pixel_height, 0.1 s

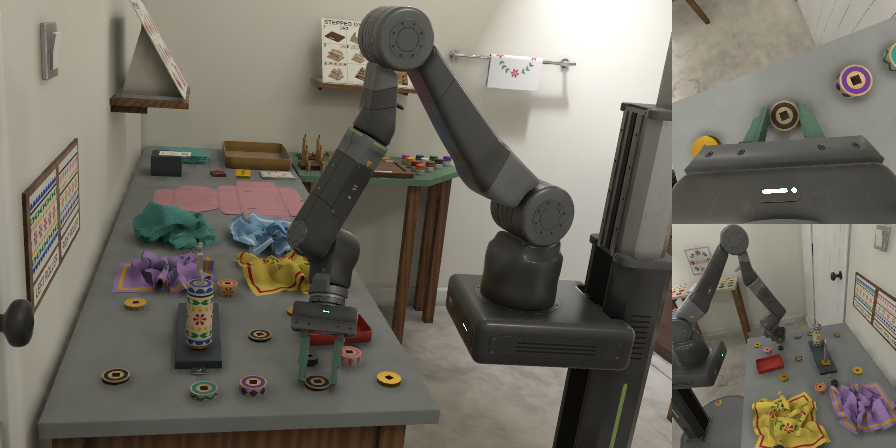R 17 574 1033, -5 84 -54, -100 0 9, 43. Base. Camera 592, 2 28 96, 100 -8 0

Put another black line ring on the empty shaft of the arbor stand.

R316362041500500500490 B500500500
